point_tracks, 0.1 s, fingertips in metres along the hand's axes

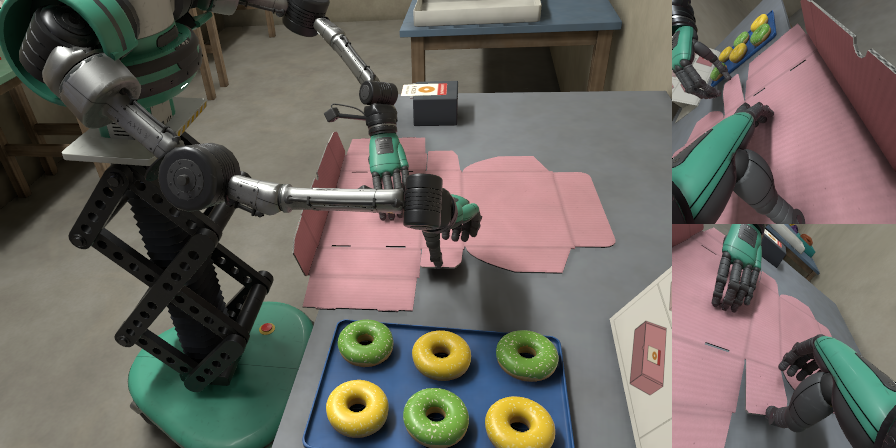R 182 37 964, 18 72 67, 42 -68 61, 49, tips 13 13 125, 21 76 125, 4 76 125, -13 77 122, -28 79 109. L 98 -50 1200, 11 83 54, -3 -54 84, 96, tips 15 37 105, 21 -130 107, 4 -130 108, -12 -131 105, -30 -124 85. Base. Camera 1442, -10 -82 -56
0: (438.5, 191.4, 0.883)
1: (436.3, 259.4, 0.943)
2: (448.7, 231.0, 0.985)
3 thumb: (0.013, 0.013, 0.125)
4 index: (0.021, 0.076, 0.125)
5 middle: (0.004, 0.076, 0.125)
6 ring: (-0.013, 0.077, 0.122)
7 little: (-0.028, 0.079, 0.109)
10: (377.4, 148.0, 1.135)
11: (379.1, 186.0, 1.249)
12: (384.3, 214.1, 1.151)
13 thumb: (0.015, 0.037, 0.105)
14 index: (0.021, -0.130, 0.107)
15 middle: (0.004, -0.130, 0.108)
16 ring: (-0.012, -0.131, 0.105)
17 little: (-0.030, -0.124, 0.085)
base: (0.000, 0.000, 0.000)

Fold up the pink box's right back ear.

0: (439.8, 183.6, 0.882)
1: (438.9, 248.4, 0.948)
2: (448.3, 226.8, 0.979)
3 thumb: (0.016, 0.027, 0.124)
4 index: (0.021, 0.077, 0.125)
5 middle: (0.004, 0.077, 0.124)
10: (377.9, 154.1, 1.145)
11: (378.8, 190.3, 1.261)
12: (383.6, 219.5, 1.164)
13 thumb: (0.014, 0.031, 0.110)
15 middle: (0.004, -0.120, 0.114)
17 little: (-0.031, -0.125, 0.083)
